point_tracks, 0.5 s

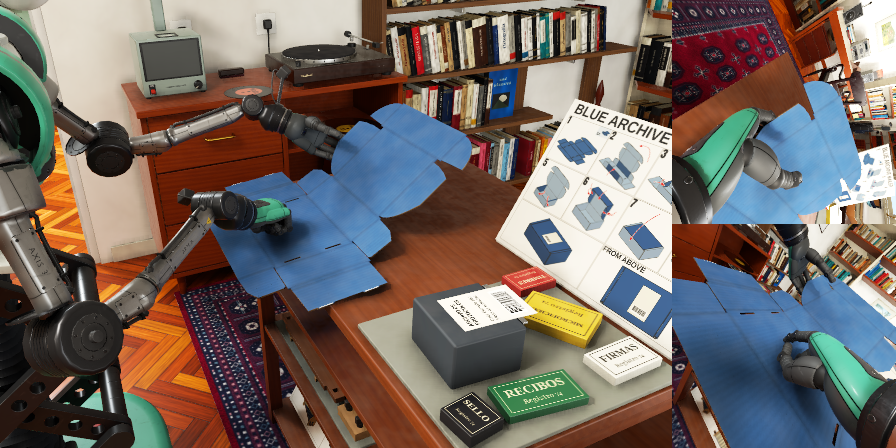R -128 34 1201, 19 71 68, 52 -66 55, 0, tips 33 78 94, 29 113 120, 5 40 64, -10 38 59, -22 37 54. L 20 -190 1325, 78 35 -52, -49 -19 -85, 71, tips 15 -5 124, 21 -92 125, 4 -90 125, -12 -90 121, -28 -91 109. Base. Camera 1298, -2 -89 -46
0: (255.3, 196.2, 1.120)
1: (269.3, 243.0, 1.196)
2: (274.9, 236.4, 1.207)
3: (0.033, 0.078, 0.094)
4: (0.029, 0.113, 0.120)
5: (0.005, 0.040, 0.064)
6: (-0.010, 0.038, 0.059)
7: (-0.022, 0.037, 0.054)
10: (303.8, 124.5, 1.387)
11: (333.7, 132.0, 1.286)
12: (353.1, 144.6, 1.363)
13: (0.015, -0.005, 0.124)
14: (0.021, -0.092, 0.125)
15: (0.004, -0.090, 0.125)
16: (-0.012, -0.090, 0.121)
17: (-0.028, -0.091, 0.109)
base: (0.000, 0.000, 0.000)

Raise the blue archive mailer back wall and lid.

0: (257.3, 199.4, 1.127)
1: (269.7, 247.6, 1.199)
2: (275.4, 241.3, 1.210)
4: (0.028, 0.099, 0.125)
6: (-0.010, 0.037, 0.058)
10: (293.4, 117.1, 1.373)
11: (316.1, 133.3, 1.271)
12: (342.6, 134.6, 1.338)
14: (0.021, -0.086, 0.126)
17: (-0.027, -0.092, 0.109)
